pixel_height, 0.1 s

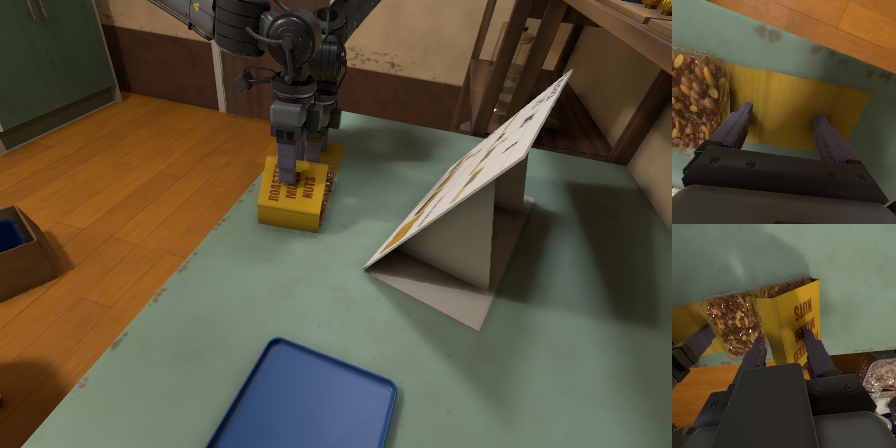R -50 343 576, -1 100 -5, -16 -5 -99, 55. L -9 418 758, 0 100 0, 16 0 99, 84. Base. Camera 432, 5 63 78, 100 -8 0

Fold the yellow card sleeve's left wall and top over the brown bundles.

R291167085500500500500 L316156011500500500501 B500500500
